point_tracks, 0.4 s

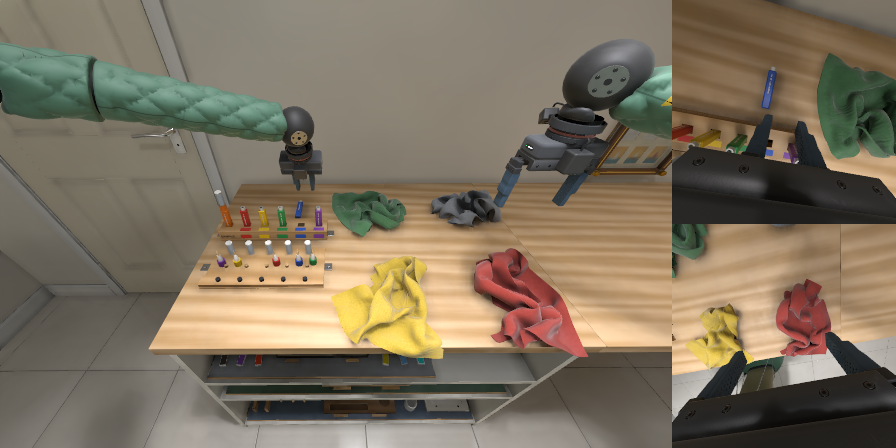R 383 -49 483, 0 77 64, 100 -2 2, 110. L -93 -117 749, 1 52 85, 100 0 -1, 33. Base. Camera 532, 0 -77 -64
0: (566.2, 137.7, 0.406)
1: (497.0, 198.8, 0.481)
2: (562.0, 197.5, 0.484)
10: (299.3, 154.9, 0.647)
11: (313.0, 184.8, 0.749)
12: (295.8, 184.8, 0.749)
base: (0.000, 0.000, 0.000)

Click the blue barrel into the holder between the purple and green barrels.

0: (566.2, 137.6, 0.406)
1: (497.0, 198.7, 0.481)
2: (562.0, 197.5, 0.484)
10: (296.0, 149.7, 0.720)
11: (308.1, 184.7, 0.799)
12: (292.0, 184.7, 0.799)
